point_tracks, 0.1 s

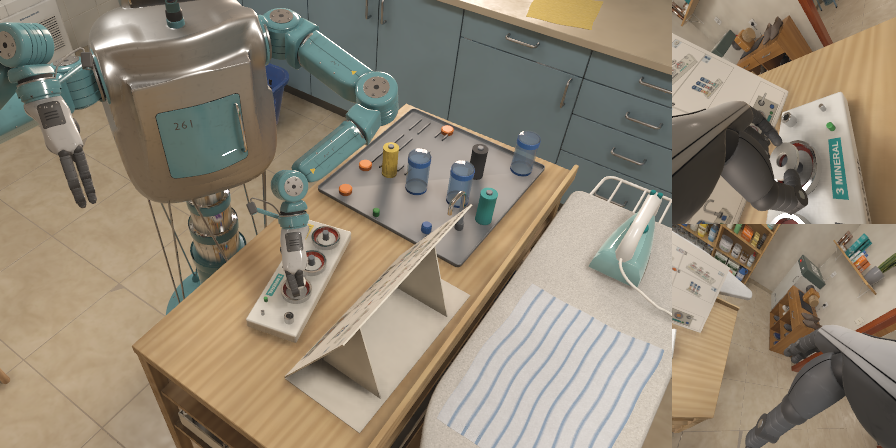R -427 -80 1055, 1 70 72, 43 65 -63, 96, tips 15 -12 123, 21 106 124, 4 106 125. L -92 131 1383, 1 70 72, -18 -70 69, 23, tips 16 -21 107, 17 -73 108, 6 -45 62. Base. Camera 1142, 0 -70 -72
0: (57.5, 116.8, 0.969)
1: (74.8, 155.3, 1.091)
2: (86.7, 196.7, 1.018)
3: (0.015, -0.012, 0.123)
4: (0.021, 0.106, 0.124)
5: (0.004, 0.106, 0.125)
10: (289.8, 246.0, 1.297)
11: (291.7, 275.2, 1.398)
12: (294.3, 290.3, 1.368)
13: (0.016, -0.021, 0.107)
14: (0.017, -0.073, 0.108)
15: (0.006, -0.045, 0.062)
base: (0.000, 0.000, 0.000)

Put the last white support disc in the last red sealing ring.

0: (57.6, 116.8, 0.969)
1: (74.9, 155.3, 1.091)
2: (86.8, 196.7, 1.018)
10: (289.9, 247.9, 1.302)
11: (292.3, 279.6, 1.397)
12: (294.0, 289.2, 1.378)
13: (0.017, -0.028, 0.105)
14: (0.017, -0.067, 0.106)
